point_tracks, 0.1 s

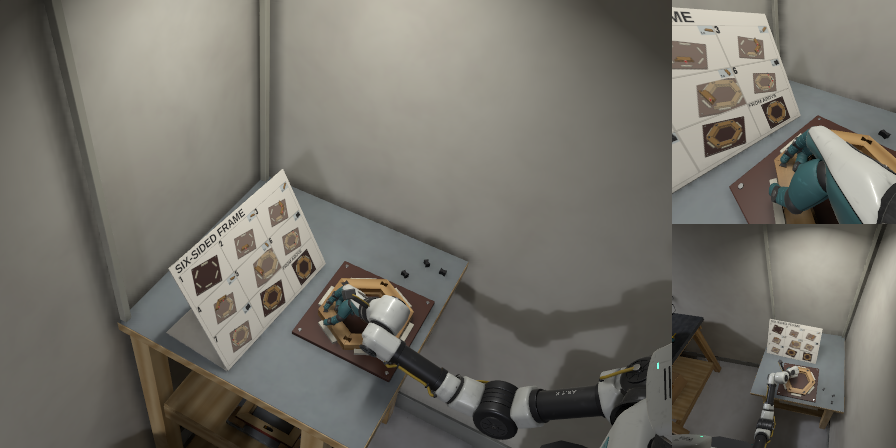R -19 221 1688, -67 52 53, 1 -71 70, 19, tips 15 23 124, 15 70 126, 6 44 74, -10 40 66, -22 39 60. Base. Camera 1390, 7 -71 -70
0: (360.5, 289.7, 1.623)
1: (327.0, 318.7, 1.674)
2: (327.3, 306.2, 1.701)
3: (0.015, 0.023, 0.124)
4: (0.015, 0.070, 0.126)
5: (0.006, 0.044, 0.074)
6: (-0.010, 0.040, 0.066)
7: (-0.022, 0.039, 0.060)
base: (0.000, 0.000, 0.000)

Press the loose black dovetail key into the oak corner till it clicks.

0: (360.6, 290.9, 1.627)
1: (327.2, 319.7, 1.678)
2: (327.4, 307.3, 1.705)
5: (0.006, 0.043, 0.074)
7: (-0.021, 0.040, 0.059)
